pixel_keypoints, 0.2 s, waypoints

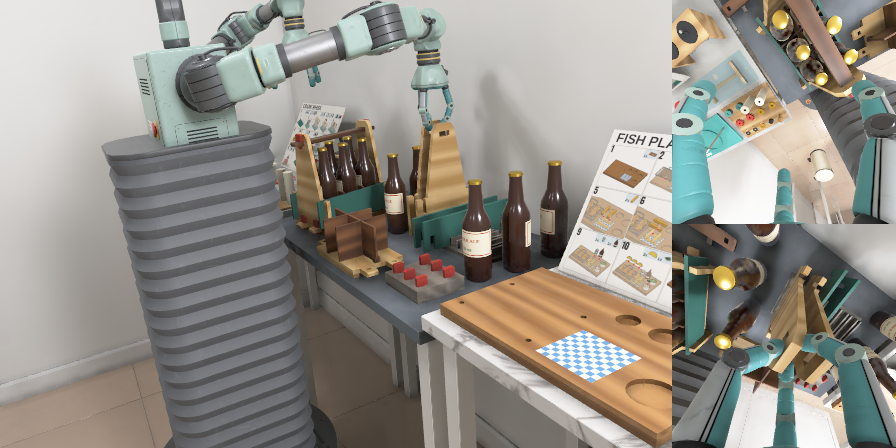R 252 -265 1456, 11 94 31, 44 24 -87, 20, tips 0 -8 147, 19 14 147, -19 14 148. L -103 -427 1665, 11 94 31, 43 24 -87, 142, tips 0 82 147, 71 -41 147, -71 -41 147. Base. Camera 538, -11 -94 -31

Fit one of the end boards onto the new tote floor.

R590253491589323487595324496t500521487i491480492m508480492 L460225500475288500455286500 B500500500
